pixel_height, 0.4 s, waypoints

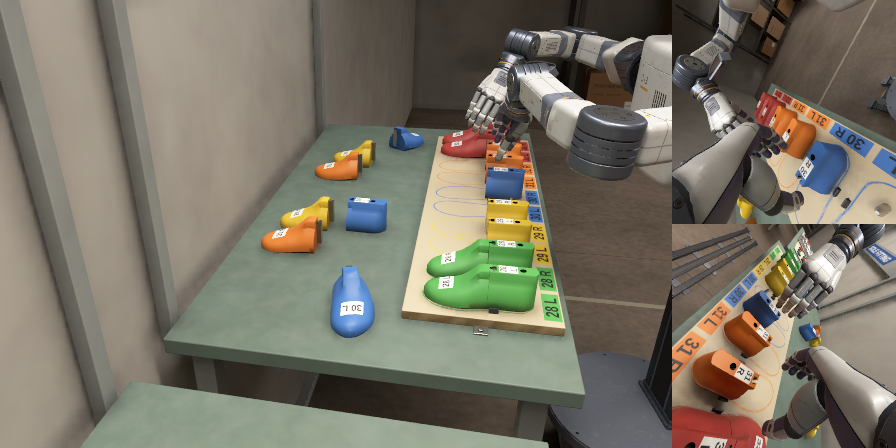R 378 470 1495, -34 93 17, -41 1 -91, 77, tips 15 1 124, 21 92 125, 4 93 126, -12 93 122, -28 92 108. L 379 470 1292, -31 94 18, -47 1 -88, 65, tips 15 -7 124, 21 -86 126, 4 -86 125, -13 -87 122, -28 -89 109. Base. Camera 585, -1 45 89, 100 2 0

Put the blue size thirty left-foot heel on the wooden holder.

R483122114500500500501t500500500i500500500m500500500r500499500l500502499 L503149115499500500500t500500500i500500500m500500500r500500500l500500500 B499497501
